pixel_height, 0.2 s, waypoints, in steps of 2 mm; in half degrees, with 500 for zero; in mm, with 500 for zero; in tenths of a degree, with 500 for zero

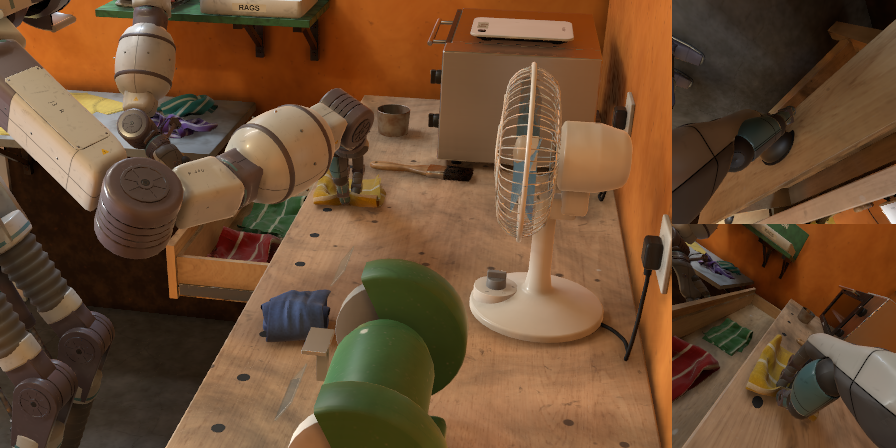R 26 738 1746, 2 99 12, 21 -12 97, 0, tips 22 51 151, 30 70 154, 6 71 153. L -257 839 2070, 87 -13 -47, -6 -98 17, 0, tips 83 -118 98, 33 -101 130, 7 -105 137. Base. Camera 1614, 0 42 91, 100 -1 0

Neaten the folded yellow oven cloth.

R345187445500500500501t500506498i500494498m500498499 L221178389501500501501t500499499i500508498m500501499 B500500500
